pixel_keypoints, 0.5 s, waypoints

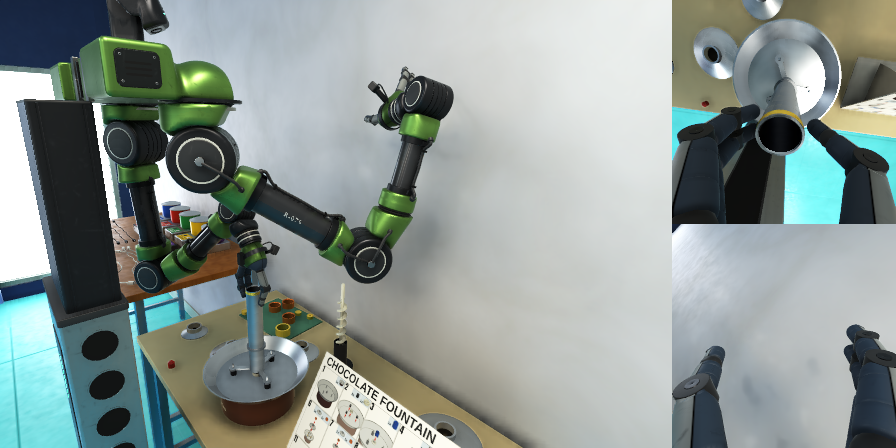R 133 -325 957, -2 -55 84, 65 -65 -41, 126, tips 0 -75 146, 12 74 147, -12 74 147. L -221 193 1004, -4 95 31, 69 25 -68, 51, tips 0 34 145, 12 -34 147, -12 -34 147. Base. Camera 810, 2 -96 -28

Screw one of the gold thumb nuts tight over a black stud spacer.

R557331500i500500500m500500500 L418517496431585503419567514t500499500i500499500m500499500 B500500500
